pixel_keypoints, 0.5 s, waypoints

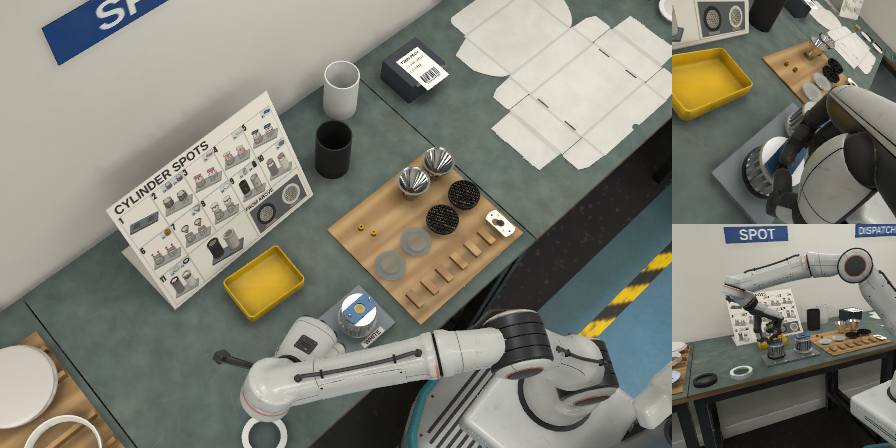R -70 271 1515, -4 44 90, 51 -77 40, 0, tips 24 51 154, 26 80 158, 9 64 89, -14 61 79, -31 59 72. Base. Camera 1566, 4 -45 -89

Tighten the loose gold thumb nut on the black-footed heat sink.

R465672501461708499468690502t500494500i499509498m500498510r500498505l500498504 B500500500
